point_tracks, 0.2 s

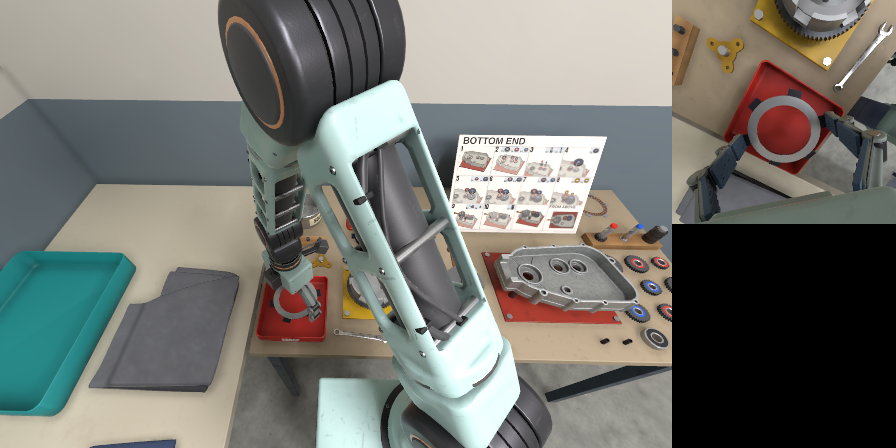R -101 184 728, 0 64 77, 70 55 -45, 126. Base. Camera 753, 0 -63 -77
0: (288.6, 272.3, 0.635)
1: (276.6, 278.0, 0.761)
2: (313.9, 317.0, 0.695)
base: (0.000, 0.000, 0.000)

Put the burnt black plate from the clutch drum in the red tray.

0: (288.3, 274.4, 0.642)
1: (277.3, 280.5, 0.766)
2: (312.1, 317.5, 0.704)
